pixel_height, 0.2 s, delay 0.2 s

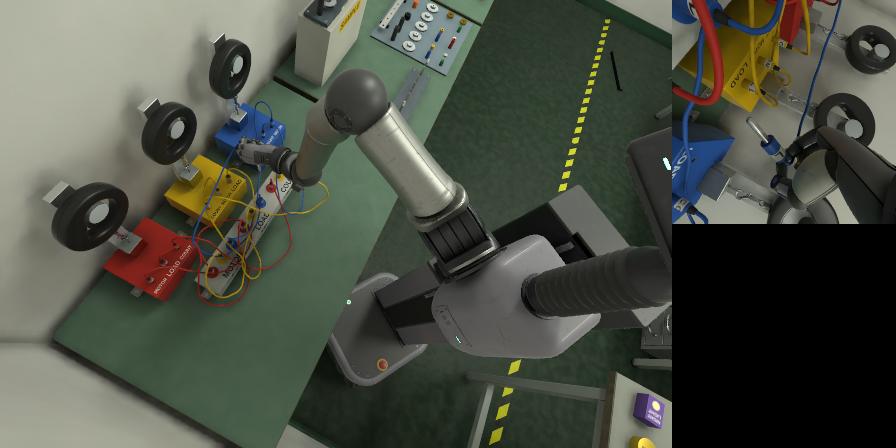R -104 721 492, -32 41 85, -95 -11 -30, 0, tips 13 35 90, 16 41 91, 5 38 53, -9 36 47. Base. Camera 891, 16 92 36, 99 -17 0

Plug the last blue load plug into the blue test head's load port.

R251125162517491494500t504515490i504485488m500500500r500500500 B500500500
